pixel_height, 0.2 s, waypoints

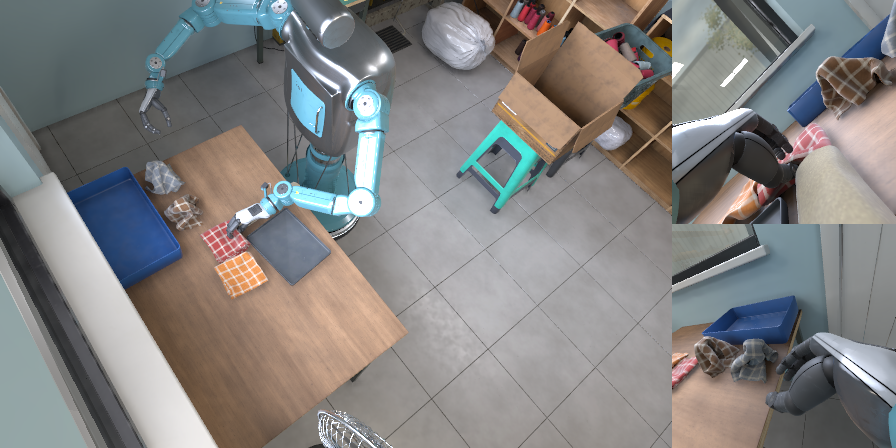R -441 1404 1133, 59 56 -58, -78 20 -60, 30, tips 15 24 125, 21 69 125, 4 70 125. L -151 1472 759, -44 83 -34, 66 56 51, 19, tips 15 -30 124, 21 -64 126, 4 -64 125. Base. Camera 1505, 12 87 48, 99 -13 0

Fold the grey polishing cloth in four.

R162126101500500500501t500500500i500501500m500500500 L234231033500500500502t500502500i500499500m500500500
